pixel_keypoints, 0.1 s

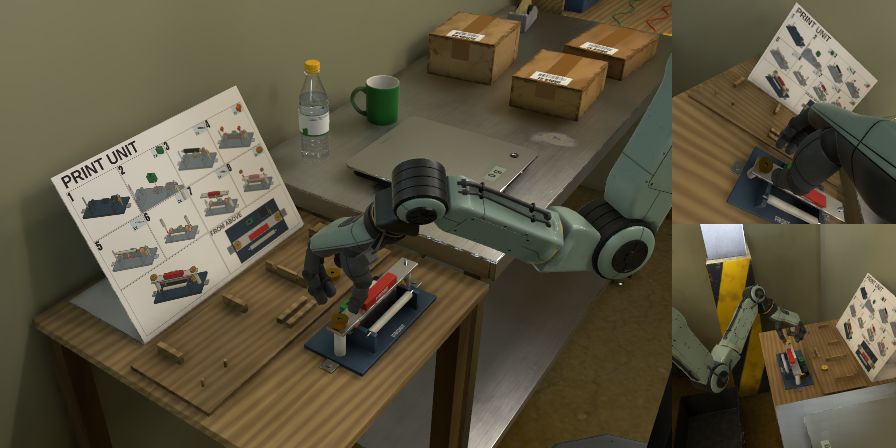R 5 113 1175, 2 83 56, -77 -35 53, 33, tips 17 31 148, 31 82 150, 8 84 150, -13 49 74. Base. Camera 813, -2 -83 -56

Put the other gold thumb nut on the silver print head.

R498483533515585533485568531t503499500i499501500m500499500r500500505 B500500500
